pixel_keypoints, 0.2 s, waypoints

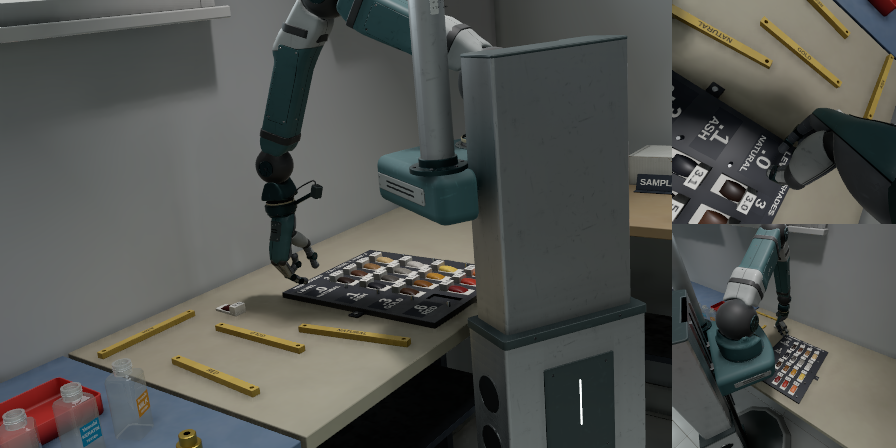R -57 99 1651, 55 61 57, -52 79 -33, 13, tips 15 27 124, 15 67 125, 6 43 74. Base. Camera 582, -11 -96 -26

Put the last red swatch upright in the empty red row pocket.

R429513504467563496455579500t499501500i500500500m500500499 B500500500
